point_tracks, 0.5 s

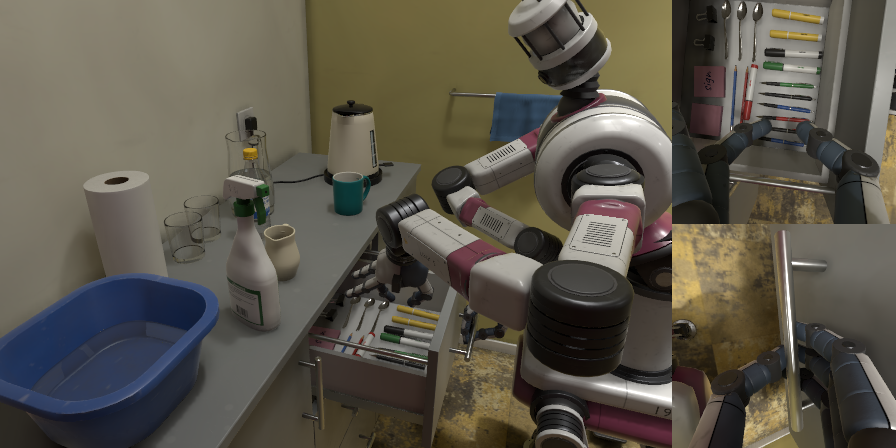R 299 241 1077, -47 83 30, -84 -52 12, 0, tips 0 0 142, 23 12 148, 0 11 148, -23 2 145. L 128 145 975, 8 64 76, 95 19 -26, 23, tips 0 21 145, 23 -99 132, 0 -20 147, -23 -99 132. Camera 758, -2 -90 -43
0: (505.4, 290.6, 1.041)
1: (477.6, 336.9, 1.075)
2: (469.5, 331.8, 1.078)
3: (0.000, 0.000, 0.142)
4: (0.023, 0.012, 0.148)
5: (0.000, 0.011, 0.148)
6: (-0.023, 0.002, 0.145)
10: (401.7, 261.1, 0.884)
11: (411.2, 299.6, 0.969)
12: (389.5, 294.4, 0.981)
13: (0.000, 0.021, 0.145)
14: (0.023, -0.099, 0.132)
15: (0.000, -0.020, 0.147)
16: (-0.023, -0.099, 0.132)

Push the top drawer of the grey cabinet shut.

0: (481.3, 285.5, 1.056)
1: (453.1, 330.6, 1.091)
2: (445.3, 325.4, 1.093)
3: (0.000, 0.020, 0.127)
4: (0.023, -0.001, 0.143)
5: (0.000, -0.004, 0.142)
6: (-0.023, -0.001, 0.144)
10: (399.7, 226.1, 0.838)
11: (413.3, 268.6, 0.924)
12: (390.2, 265.8, 0.934)
13: (0.000, 0.021, 0.144)
14: (0.023, -0.103, 0.129)
16: (-0.023, -0.103, 0.129)
